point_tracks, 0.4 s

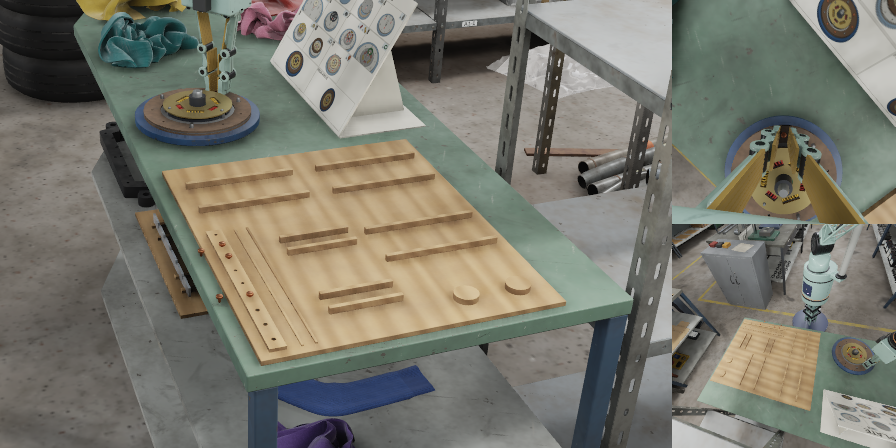R -245 -293 2230, -4 87 50, 88 27 -40, 17. Base. Camera 919, 4 -87 -50
0: (215.9, 25.9, 2.170)
1: (209.3, 79.5, 2.238)
2: (224.3, 83.4, 2.223)
base: (0.000, 0.000, 0.000)

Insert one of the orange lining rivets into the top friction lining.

0: (215.8, 21.4, 2.165)
1: (208.7, 75.0, 2.233)
2: (224.8, 79.2, 2.217)
